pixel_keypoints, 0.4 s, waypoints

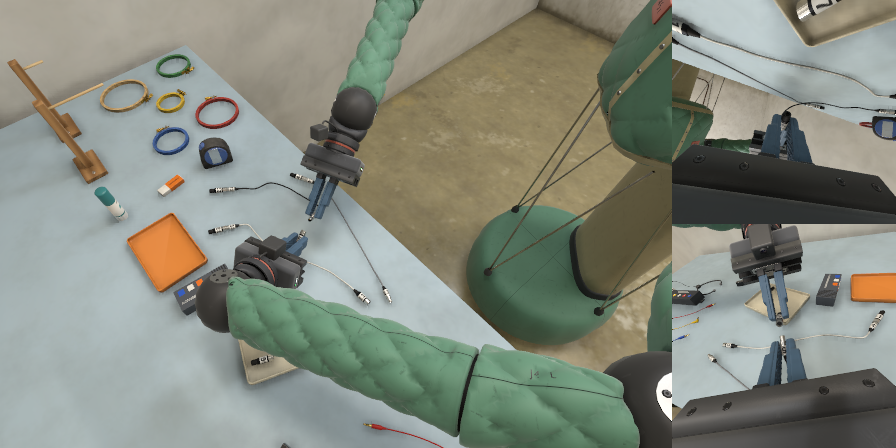R -41 -25 773, -36 93 2, -90 -36 26, 9. L -72 33 739, 40 -37 84, -90 -35 27, 10. Camera 1527, -3 -54 -84

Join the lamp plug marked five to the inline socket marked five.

R501394499484482501474478498 L425570501457521499466527503
